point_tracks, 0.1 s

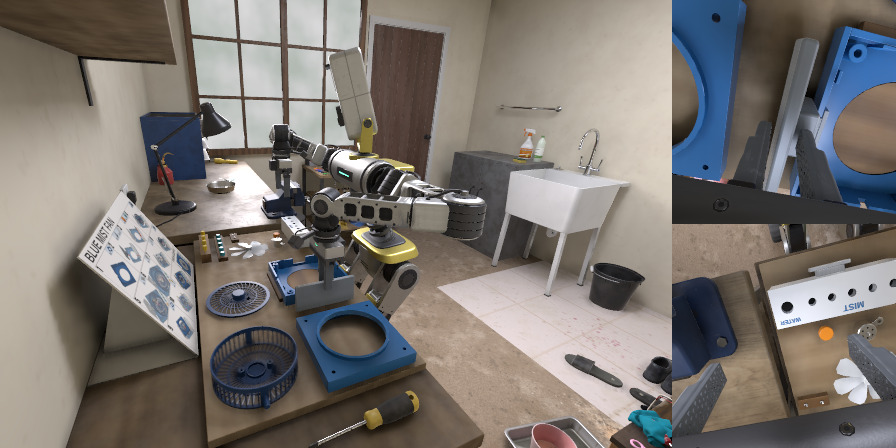R -204 -132 1216, -3 93 37, 40 35 -85, 110. L -26 146 804, -2 93 37, -40 -34 85, 24. Base. Camera 514, 3 -93 -36
0: (280.7, 157.0, 1.172)
1: (277.4, 184.4, 1.271)
2: (286.3, 193.1, 1.161)
10: (325.1, 237.3, 0.760)
11: (321.4, 276.5, 0.822)
12: (327.9, 285.2, 0.785)
base: (0.000, 0.000, 0.000)

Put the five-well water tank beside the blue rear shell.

0: (281.5, 158.4, 1.168)
1: (280.3, 186.0, 1.265)
2: (284.8, 194.4, 1.159)
10: (325.1, 237.2, 0.760)
11: (321.4, 276.5, 0.822)
12: (327.9, 285.1, 0.785)
